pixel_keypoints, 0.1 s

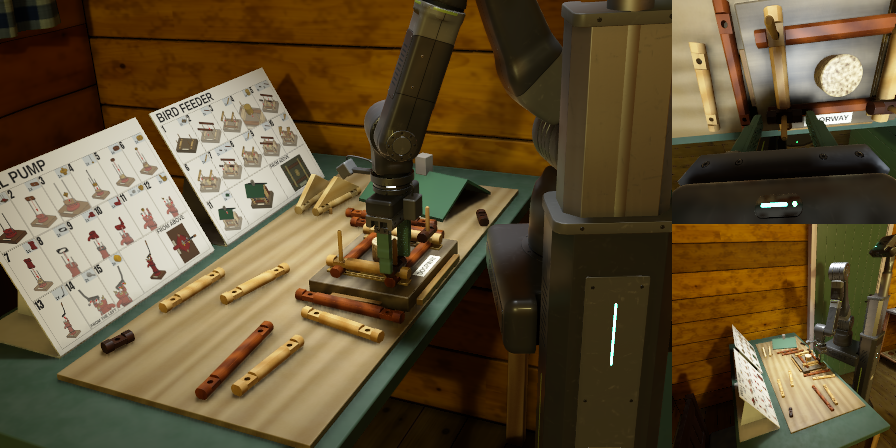R 98 55 1361, 6 92 39, 47 -37 80, 61. Base. Camera 669, -6 -92 -39

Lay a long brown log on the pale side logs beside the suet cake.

R554415495547532495567504495 B500500500
